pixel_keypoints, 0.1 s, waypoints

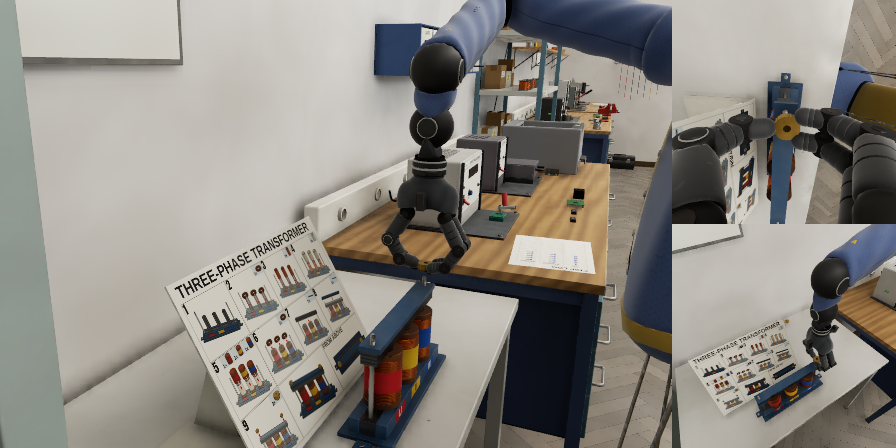R 162 84 1113, -1 97 26, 91 12 -39, 18, tips 0 -21 157, 15 21 159, -15 19 158. Base. Camera 551, 1 -97 -26

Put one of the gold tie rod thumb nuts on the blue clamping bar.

R588476503579569500591571505t500507496i500491496m500493497 B500500501
